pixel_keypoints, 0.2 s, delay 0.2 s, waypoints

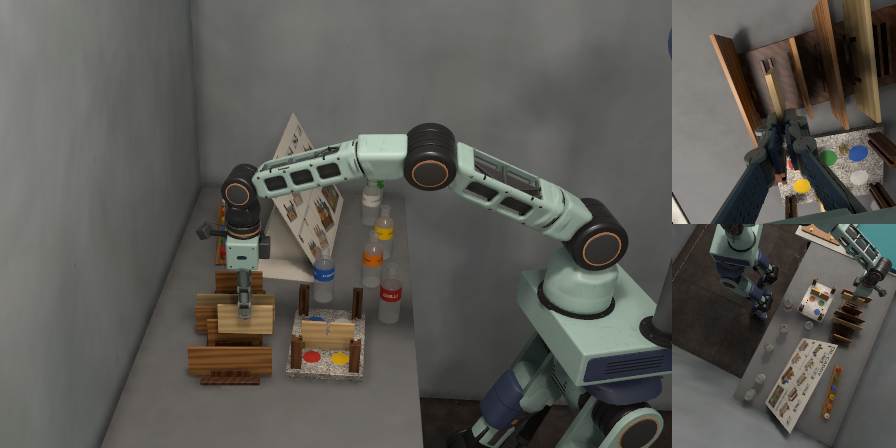R -185 170 1597, -4 86 51, -2 -51 86, 5. Base. Camera 1110, 4 -86 -51

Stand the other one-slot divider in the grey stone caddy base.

R449516513448593514449585511
